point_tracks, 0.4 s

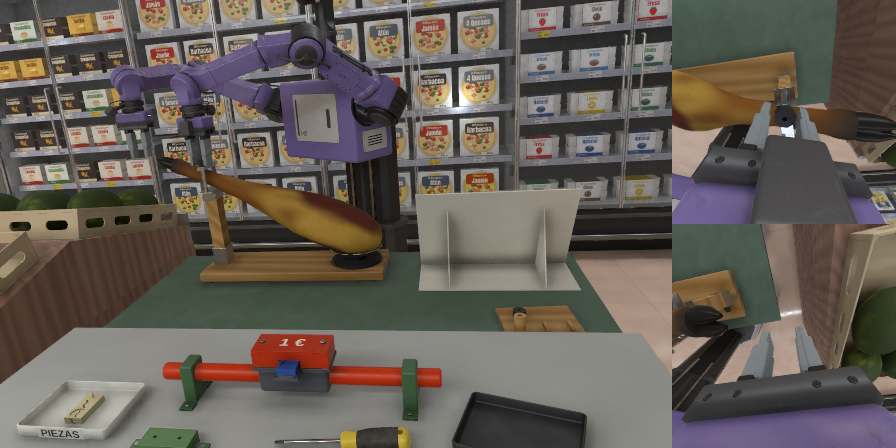R -584 -213 1596, 9 95 28, -98 3 20, 33. L -377 -177 1489, 9 95 29, -87 -6 49, 37. Base. Camera 1383, -9 -95 -29
0: (132.5, 111.5, 1.562)
1: (148.5, 151.6, 1.590)
2: (132.4, 152.6, 1.601)
10: (193.2, 116.5, 1.455)
11: (192.8, 159.8, 1.503)
12: (208.1, 159.9, 1.475)
base: (0.000, 0.000, 0.000)

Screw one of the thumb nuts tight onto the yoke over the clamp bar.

0: (132.4, 111.6, 1.561)
1: (148.5, 151.6, 1.590)
2: (132.4, 152.7, 1.601)
10: (192.9, 116.6, 1.455)
11: (194.5, 160.0, 1.498)
12: (205.8, 159.9, 1.480)
